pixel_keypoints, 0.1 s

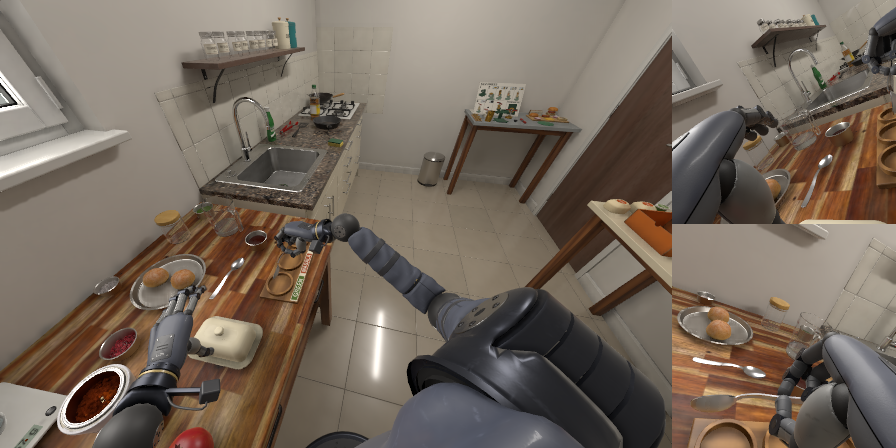R -156 83 681, -48 69 55, -77 -63 11, 0, tips 18 38 106, 20 51 108, 7 45 63, -10 43 56, -22 42 51. L -302 221 521, -2 14 99, 24 96 -13, 96, tips 15 23 117, 21 -117 117, 4 -117 118, -13 -118 115, -27 -112 97. Base. Head -37 41. Camera 682, 0 -75 -66

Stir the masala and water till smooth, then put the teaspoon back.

R457520457442563455436557453t501505497i500496498m500500500r500500501l500500501 L333668500t499500500i500499499m500500500l499498498 B500500500
